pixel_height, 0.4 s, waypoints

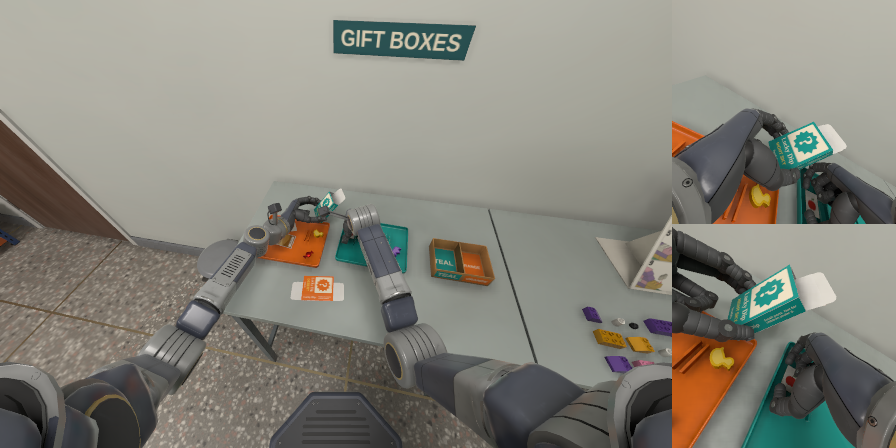R 34 640 518, -19 98 2, 18 1 98, 20, tips 17 22 107, 17 70 107, 6 44 65, -10 42 57, -22 42 52. L -52 569 556, 91 32 26, 26 2 -96, 51, tips 15 -13 124, 23 -79 125, 6 -79 125, -10 -43 56, -22 -41 51. Base. Head 0 49. Camera 648, 0 75 66, 100 0 0

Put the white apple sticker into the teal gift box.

R345230020500500500497t499501499i501497499m500500503r500500501l500499502 L319210079500500500485t502468493i499514498m499518495r500500501l500500500 B500500500 E501500
